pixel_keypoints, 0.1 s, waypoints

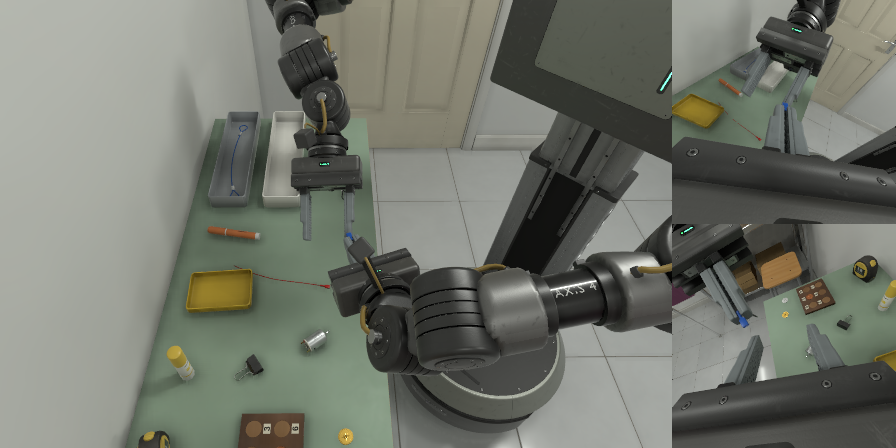R -13 14 720, 1 99 -12, -99 3 15, 56. L 27 32 670, -26 -47 85, 95 -28 14, 3. Camera 815, 0 -65 -76

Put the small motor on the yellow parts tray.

R494426506509538511464531520 L544600500523527499512531500
